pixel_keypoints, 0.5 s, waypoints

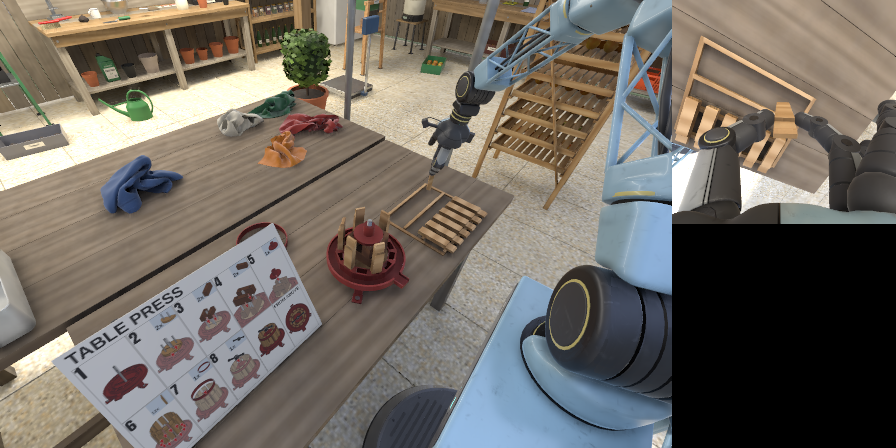R 344 -204 1076, -17 64 75, 31 -69 66, 25, tips 0 -25 176, 30 121 160, 0 24 178, -30 121 161. Camera 744, 2 -72 -70

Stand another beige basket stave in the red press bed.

R602379392596435399588427390t500501500i500500500m500499500r500500499
